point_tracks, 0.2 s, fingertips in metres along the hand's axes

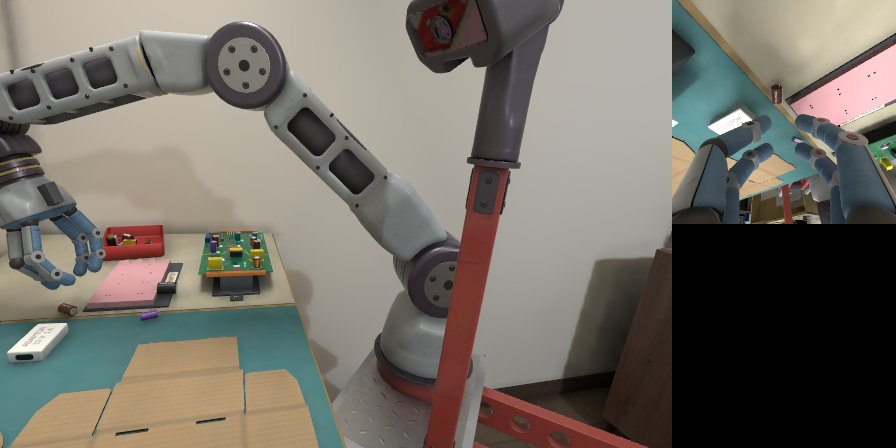R -413 75 563, 32 92 23, 28 -33 90, 26, tips 18 -21 147, 18 21 146, -18 20 146, -18 -21 147. Base. Camera 1129, 8 -96 -26
0: (31.9, 199.5, 0.535)
1: (57.5, 277.6, 0.543)
2: (84.9, 264.6, 0.584)
3 thumb: (0.018, -0.021, 0.147)
4 index: (0.018, 0.021, 0.146)
5 middle: (-0.018, 0.020, 0.146)
6 ring: (-0.018, -0.021, 0.147)
base: (0.000, 0.000, 0.000)

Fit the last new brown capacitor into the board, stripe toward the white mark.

0: (32.2, 210.4, 0.539)
1: (57.0, 288.1, 0.546)
2: (84.3, 274.4, 0.587)
4 index: (0.018, 0.020, 0.146)
5 middle: (-0.018, 0.021, 0.146)
